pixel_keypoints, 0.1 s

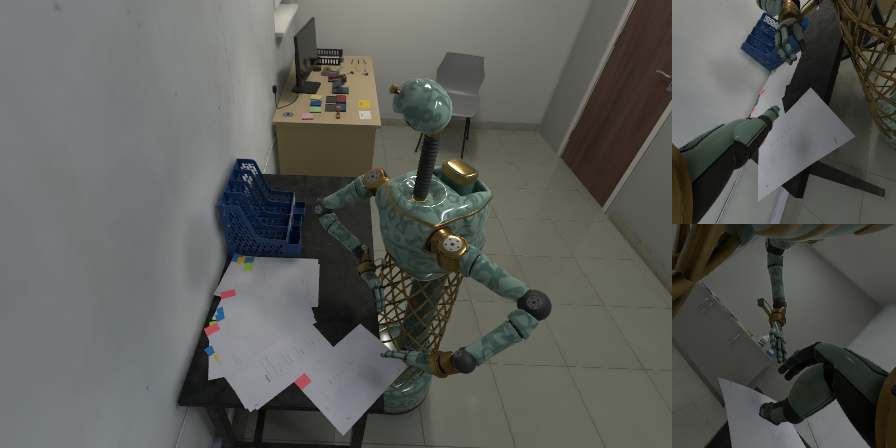R 140 269 1211, 12 99 0, 16 -2 -99, 44, tips 13 11 105, 18 68 105, 4 68 105. L 212 422 1046, -14 78 61, 83 43 -35, 24, tips 46 -87 62, 22 -118 85, 3 -128 86. Camera 1102, 2 -75 -66

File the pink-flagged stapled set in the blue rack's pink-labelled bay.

R540577497542627502548635494t500500500i500501500m500500500 L594693437586729454574717451i500498497m500500500
